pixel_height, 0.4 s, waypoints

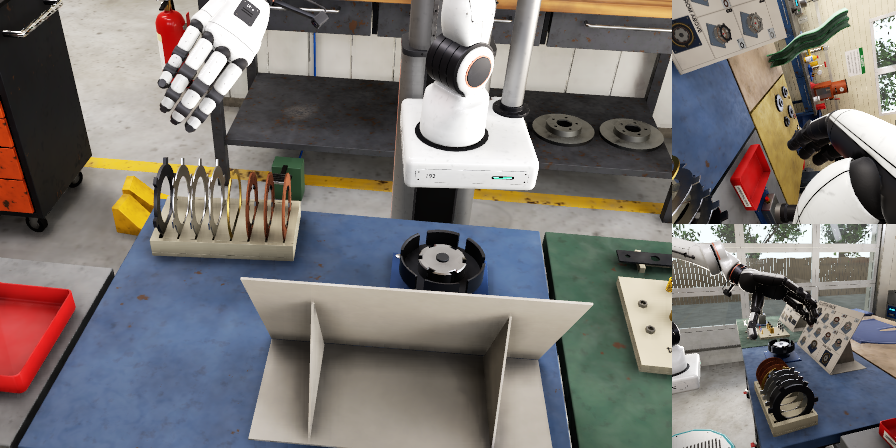R -223 563 1074, -61 79 -8, -3 -12 -99, 136, tips 21 -25 170, 30 158 172, 6 158 173, -18 159 167, -40 156 140. Base. Camera 850, 0 61 79, 100 -1 0

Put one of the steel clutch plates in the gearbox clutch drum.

R205154181500500500500t500500500i500500500m500500500r500500500l500500500 B500500500
